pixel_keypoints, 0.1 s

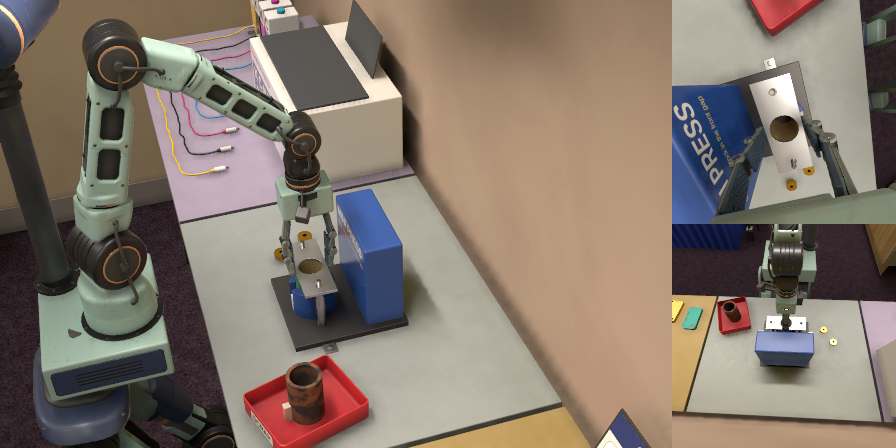R -50 69 1830, 5 80 60, -96 20 -19, 62. Base. Camera 1279, -5 -80 -60

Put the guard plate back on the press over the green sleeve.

R469479500498545501448561499 B500500500
